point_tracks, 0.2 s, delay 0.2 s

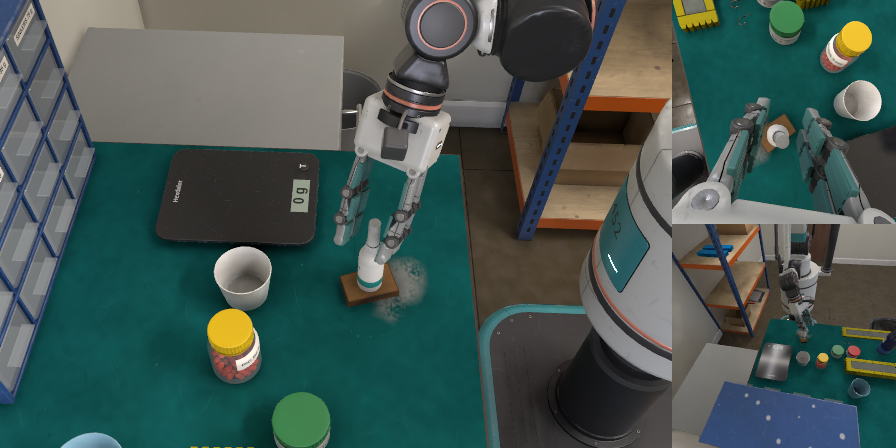R 40 9 812, -24 85 46, -87 -40 29, 41. Camera 784, 1 -61 -79
0: (399.0, 137.0, 0.757)
1: (392.8, 241.8, 0.803)
2: (346.8, 220.7, 0.820)

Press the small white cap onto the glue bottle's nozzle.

0: (403.9, 124.2, 0.752)
1: (399.8, 231.3, 0.798)
2: (348.9, 208.3, 0.817)
